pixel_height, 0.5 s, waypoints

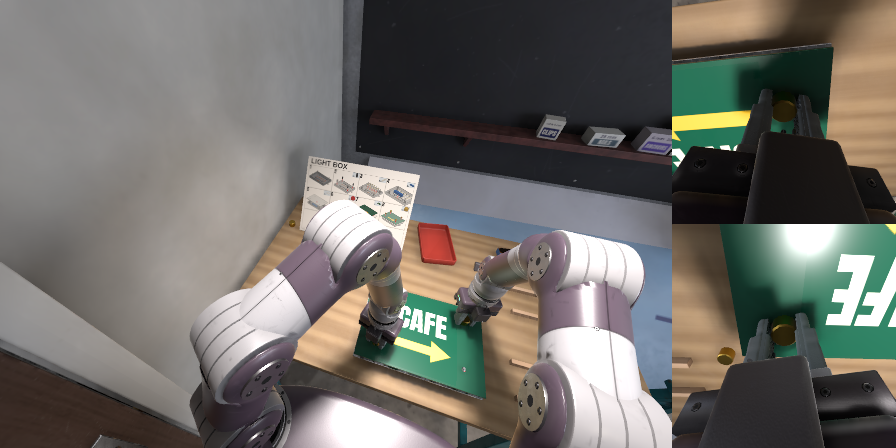R 362 716 349, 0 100 0, -100 0 10, 26. L 108 716 295, 0 100 0, -82 0 58, 26. Base. Camera 792, 0 70 72, 100 0 0

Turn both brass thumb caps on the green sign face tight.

R464318077500426500515 L376337077500426499515 B500500500
